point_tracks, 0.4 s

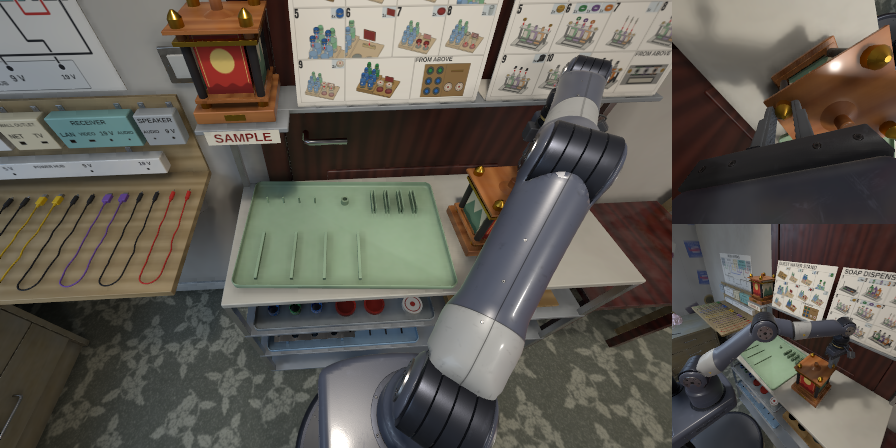R 491 -152 751, 0 62 78, -19 77 -61, 24. Base. Camera 691, 0 -62 -78
0: (551.6, 122.8, 0.657)
1: (522.7, 158.8, 0.765)
2: (526.3, 169.8, 0.738)
base: (0.000, 0.000, 0.000)

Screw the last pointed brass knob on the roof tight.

0: (551.6, 122.5, 0.658)
1: (522.1, 156.7, 0.770)
2: (527.0, 171.4, 0.734)
